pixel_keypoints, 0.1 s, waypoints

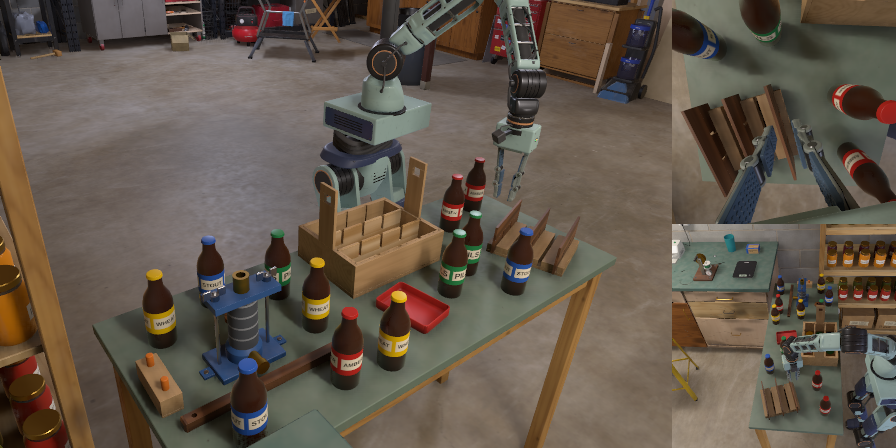R 441 -87 1450, -4 87 49, -82 -31 48, 26. Base. Camera 779, 5 -87 -49

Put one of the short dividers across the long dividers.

R684389515682456515666448514 B499500500
